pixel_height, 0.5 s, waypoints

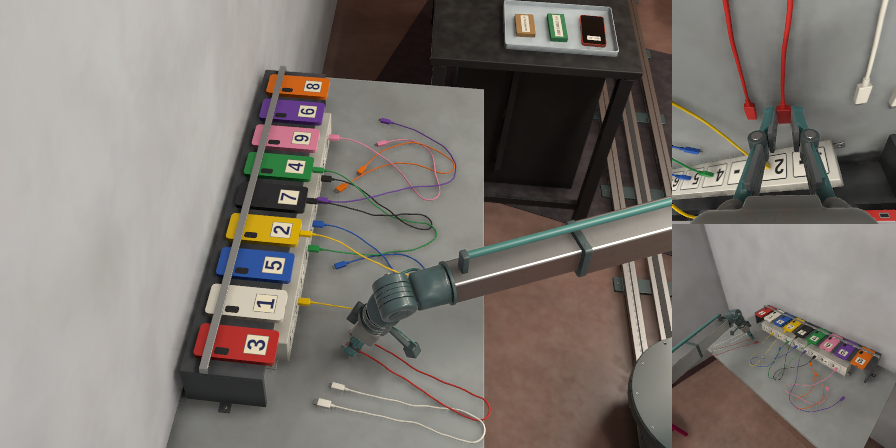R 38 1401 911, -30 94 16, -48 0 -88, 15. Base. Camera 1434, 0 75 66, 100 0 0

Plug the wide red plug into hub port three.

R339304071500481500485 B500500500
